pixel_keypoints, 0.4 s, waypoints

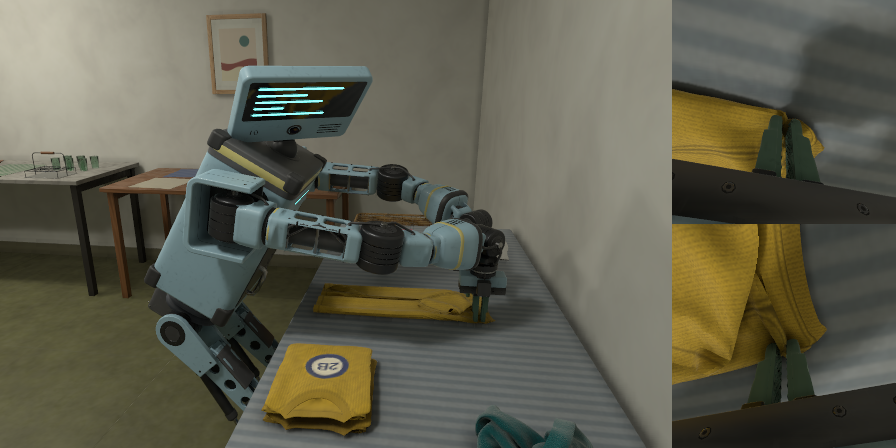R 371 240 1241, 1 96 29, 99 4 -15, 8. L 390 197 1383, 3 96 29, 99 2 -16, 6. Base. Camera 1388, -1 -96 -29

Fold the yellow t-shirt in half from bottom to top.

R642555493633619493646621492 L633527495638585494625586495 B500500500
